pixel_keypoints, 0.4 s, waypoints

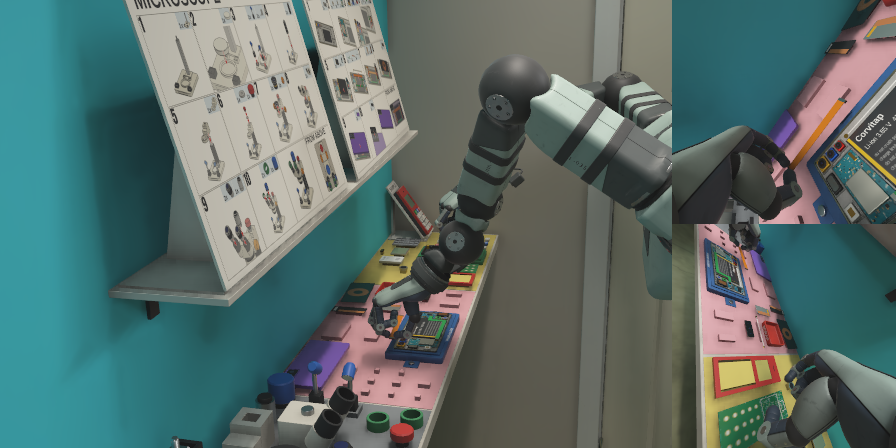R 252 25 1648, 5 96 28, -95 13 -28, 22, tips 14 16 90, 13 63 92, 5 37 62, -8 34 56. L 89 188 1294, -7 98 18, 97 11 -20, 0, tips 14 -30 90, 16 -47 92, 5 -38 54, -9 -36 48. Base. Camera 591, -5 -96 -28

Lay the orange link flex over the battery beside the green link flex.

R620432500628514499612518500t500500500i500499500m500500500r500500500 L579557536579661535567660535t501495498i501504498m500500500r500500500 B500500500
